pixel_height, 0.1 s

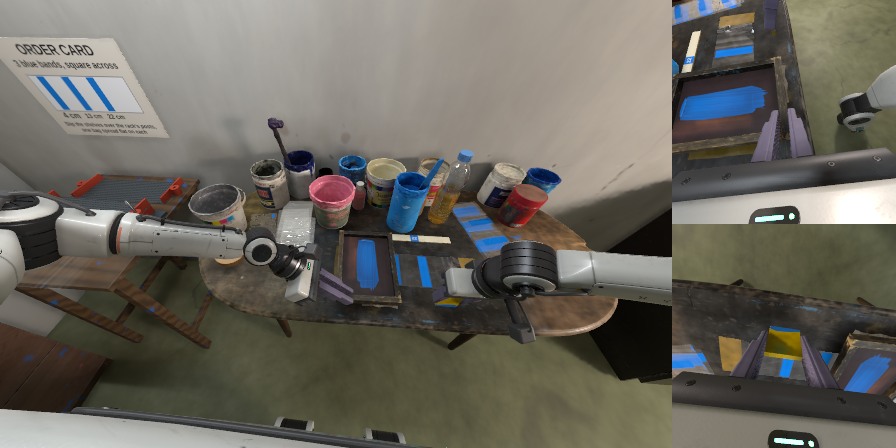R 279 527 242, 2 97 26, -100 0 8, 51. L 27 536 252, 67 74 -4, -6 0 -100, 14. Base. Head 6 47. Camera 590, 0 73 68, 100 0 0

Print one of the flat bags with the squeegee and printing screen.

R446301042500500500490 L346295054501500500486 B500500500 E501500
